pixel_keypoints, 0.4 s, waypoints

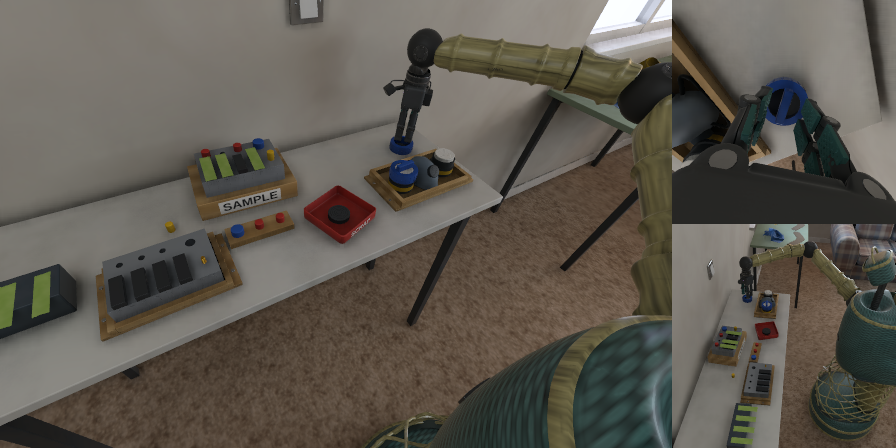R 208 -281 969, -6 68 73, 25 -70 67, 42. Base. Camera 568, 5 -68 -73

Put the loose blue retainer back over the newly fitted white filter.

R576310513565374516567361509 B500500500
